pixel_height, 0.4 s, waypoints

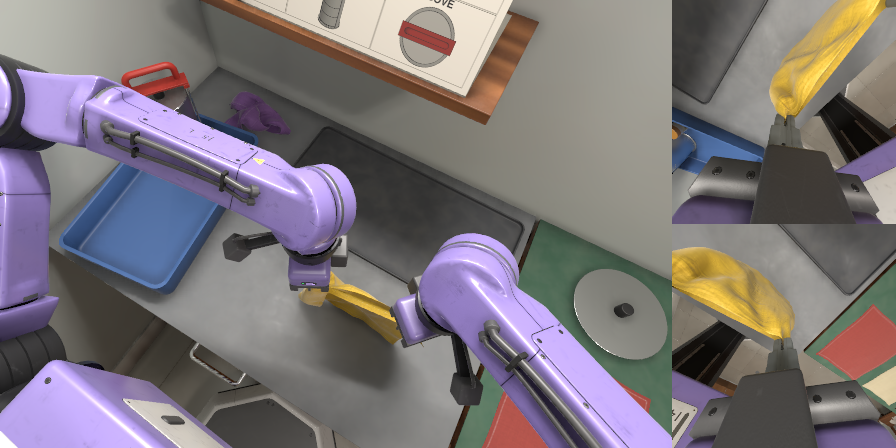R 137 556 117, -1 100 0, 95 0 31, 2. L -13 557 195, 0 100 0, -2 0 -100, 3. Base. Camera 798, 4 89 45, 100 -4 0

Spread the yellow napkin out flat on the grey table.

R404347259500490500498 L295289259500532500497 B500500500
